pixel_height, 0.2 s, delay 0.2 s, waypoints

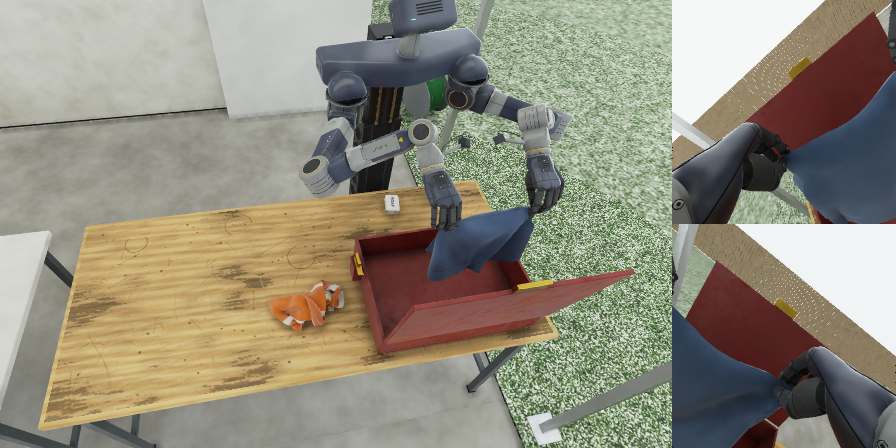R 310 817 628, 14 94 -30, 26 -33 -91, 0, tips 19 46 121, 21 61 126, 5 57 125, -12 51 122, -27 53 110. L 546 818 683, 5 94 -33, -13 33 94, 0, tips 14 -57 117, 24 -62 126, 4 -51 122, -13 -52 122, -28 -54 109. Base. Camera 1262, 2 80 60, 100 -3 0

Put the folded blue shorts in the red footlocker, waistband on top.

R454234429499500500501t502532480i499472487m500487494r500502500l500501500 L539220429499500500500t506481486i495526488m501505497r500500500l500500500 B500500500
